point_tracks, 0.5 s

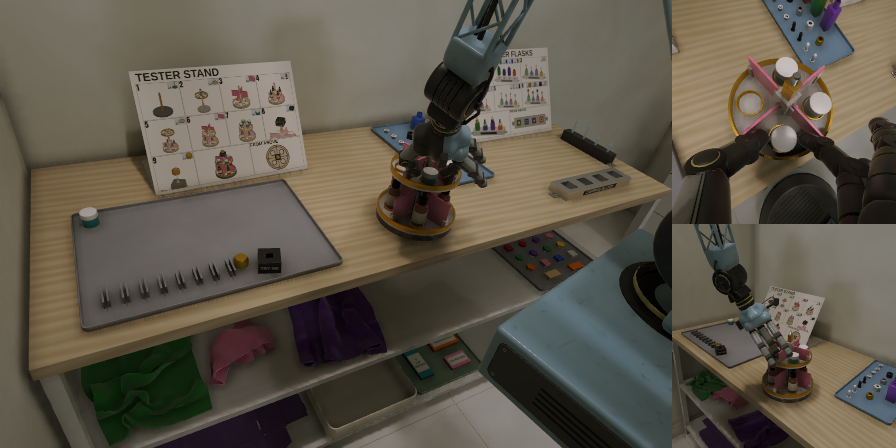R 216 -122 1046, 3 39 92, 100 3 -5, 39, tips 0 -33 176, 30 113 166, 0 30 178, -30 111 167. Camera 684, 10 -80 -60
0: (439.4, 139.6, 0.936)
1: (417.0, 168.8, 1.047)
2: (443.4, 169.5, 1.044)
3: (0.000, -0.033, 0.176)
4: (0.030, 0.113, 0.166)
5: (0.000, 0.030, 0.178)
6: (-0.030, 0.111, 0.167)

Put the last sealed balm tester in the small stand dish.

0: (419.1, 120.0, 0.889)
1: (396.2, 153.0, 1.000)
2: (425.5, 153.5, 0.998)
3: (0.000, -0.034, 0.176)
4: (0.030, 0.124, 0.158)
5: (0.000, 0.032, 0.178)
6: (-0.030, 0.124, 0.158)
